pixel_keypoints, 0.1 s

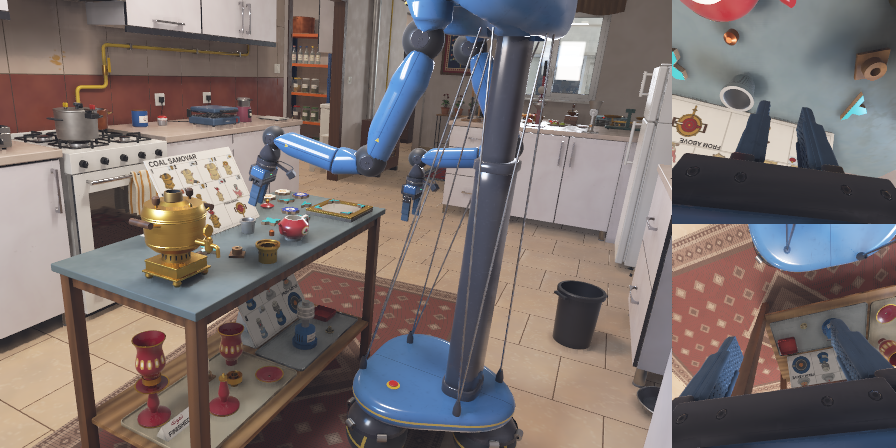R 289 -36 1936, -9 94 33, -52 23 -82, 94. L -266 -79 1659, -32 87 38, -36 26 -90, 30. Base. Camera 1330, 5 -95 -30

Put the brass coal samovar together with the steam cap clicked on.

R577440500578480500567490500 L436425527423475526430470525 B500500500
